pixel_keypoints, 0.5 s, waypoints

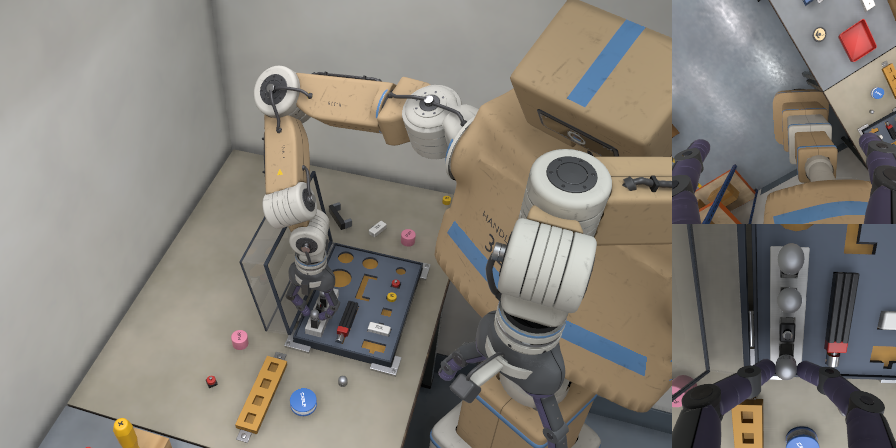R -46 180 1509, 1 70 71, 95 22 -23, 17, tips 0 -15 146, 0 19 146. L 172 200 775, 0 71 71, -66 -53 53, 126, tips 0 75 146, 0 -74 147. Base. Camera 1275, -1 -70 -71

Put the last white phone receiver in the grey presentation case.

R480561486471616487491624486t500496500i500502500 L684683499612717499720854499 B500500500
